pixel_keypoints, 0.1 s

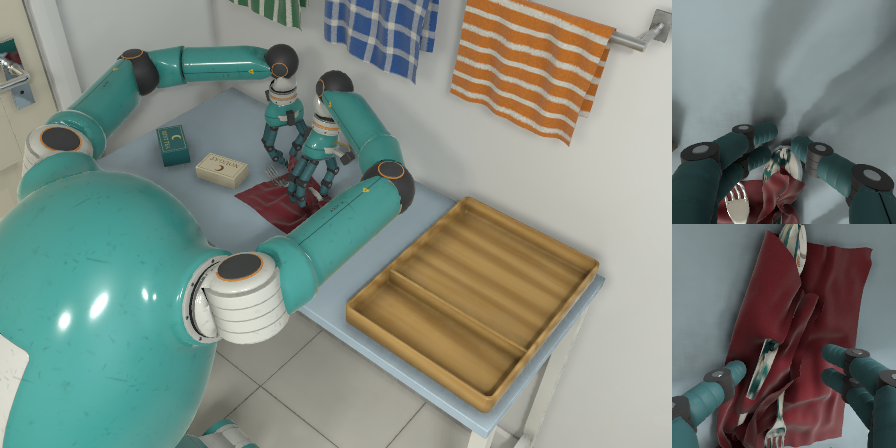R -52 -64 1443, -21 86 47, -62 25 -74, 65, tips 0 -42 146, 12 40 147, -12 40 147. L -113 -163 1566, 0 73 68, 90 -30 33, 14, tips 0 15 144, 12 -14 146, -12 -18 146. Base. Camera 966, 1 -73 -68

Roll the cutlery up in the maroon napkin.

R486377500488447502460461498t500497500i500500500m500500500 L449329498456392497445397499t500498501i500503501m500502500 B500500500
